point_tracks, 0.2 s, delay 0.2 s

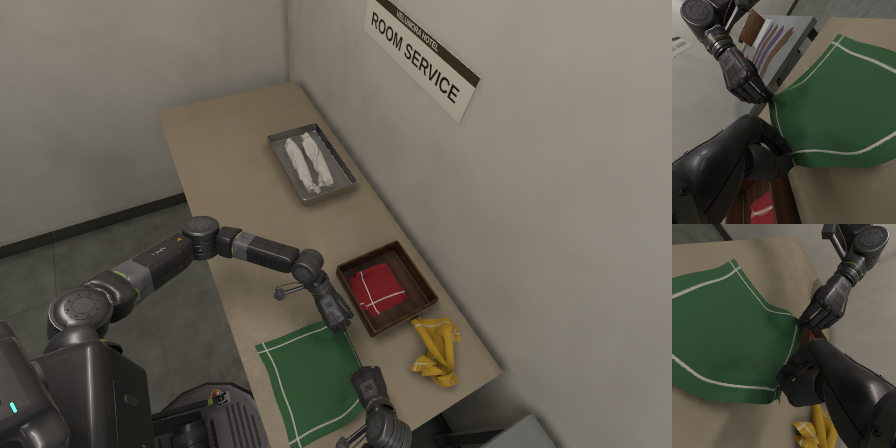R 78 431 906, 16 43 89, -43 -78 45, 0, tips 13 49 120, 18 53 125, 4 55 125, -12 49 122, -28 51 110. L -2 285 997, 19 48 86, -46 -73 51, 0, tips 16 -47 122, 20 -59 126, 4 -54 124, -12 -52 121, -27 -54 110. Base. Camera 1875, 8 -56 -82
0: (360.2, 385.1, 0.799)
1: (366.3, 389.1, 0.901)
2: (362.7, 381.6, 0.910)
3: (0.013, 0.049, 0.120)
4: (0.018, 0.053, 0.125)
5: (0.004, 0.055, 0.125)
6: (-0.012, 0.049, 0.122)
7: (-0.028, 0.051, 0.110)
10: (325.7, 310.1, 0.894)
11: (332.8, 317.6, 1.002)
12: (335.9, 323.7, 0.992)
13: (0.016, -0.047, 0.122)
14: (0.020, -0.059, 0.126)
15: (0.004, -0.054, 0.124)
16: (-0.012, -0.052, 0.121)
17: (-0.027, -0.054, 0.110)
base: (0.000, 0.000, 0.000)

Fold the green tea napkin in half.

0: (337.3, 395.8, 0.762)
1: (353.1, 394.5, 0.865)
2: (349.4, 386.6, 0.873)
3: (0.018, 0.067, 0.110)
4: (0.020, 0.036, 0.118)
5: (0.005, 0.047, 0.121)
10: (304.0, 316.2, 0.857)
11: (319.8, 319.9, 0.965)
12: (322.9, 326.2, 0.955)
13: (0.019, -0.069, 0.110)
14: (0.020, -0.040, 0.117)
15: (0.005, -0.048, 0.121)
16: (-0.012, -0.051, 0.121)
17: (-0.027, -0.053, 0.110)
